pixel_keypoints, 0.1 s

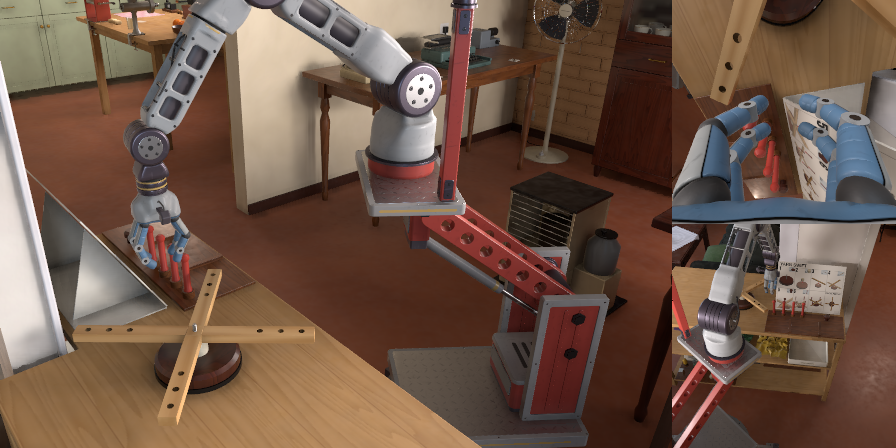R -368 66 1322, 0 89 45, -86 23 -45, 33, tips 18 -25 147, 18 25 146, -18 25 147, -18 -25 147. Base. Camera 1548, 1 -89 -45

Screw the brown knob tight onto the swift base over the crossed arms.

R310451523329521524306533520t500500500i500500500m500500500r500500500 B500500500
